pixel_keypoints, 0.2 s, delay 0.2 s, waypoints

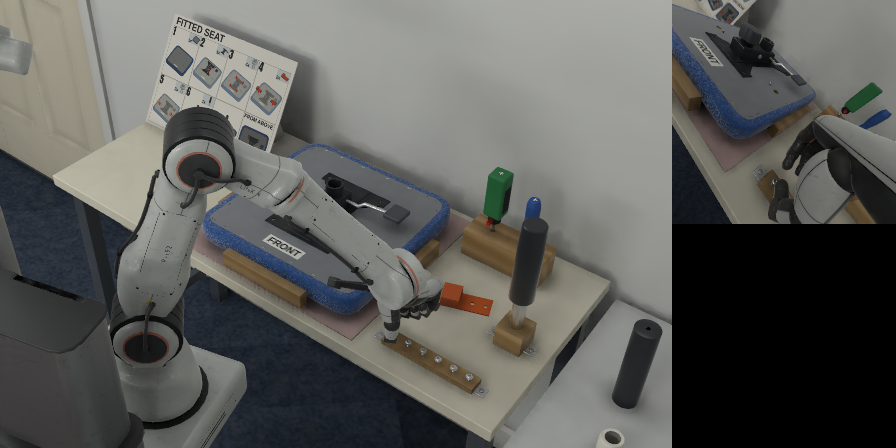R 120 203 1725, 0 77 64, 30 -61 73, 7, tips 25 46 155, 25 87 156, 9 62 106, -14 57 94, -30 55 85. Base. Camera 1298, 0 -77 -64

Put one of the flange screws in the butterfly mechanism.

R562594502557665503561654501t500500500i500500500m500500500r500500501l500500500 B500500500
